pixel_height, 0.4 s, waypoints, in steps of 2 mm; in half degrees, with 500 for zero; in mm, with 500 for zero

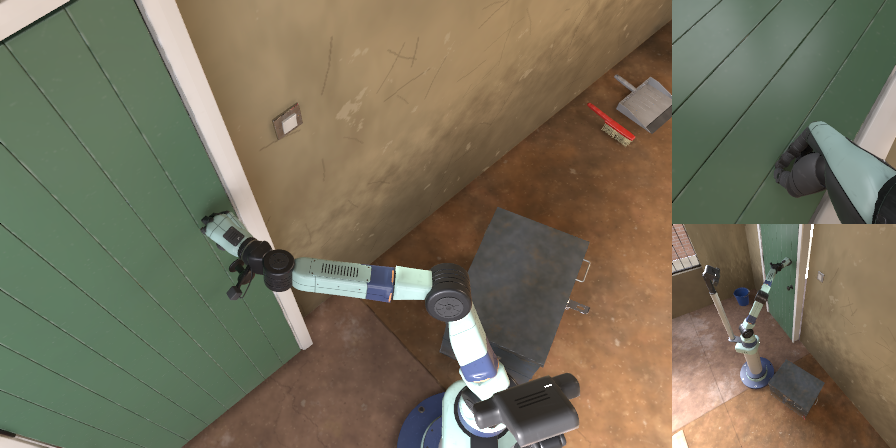R -427 1295 680, -62 62 48, -49 -79 38, 0, tips 14 37 124, 18 48 125, 6 43 68, -10 41 61, -21 40 55. Camera 2598, -7 88 46, 100 8 0

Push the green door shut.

R200224652500500500500t500505498i500501500m500500501r500500500l500500500
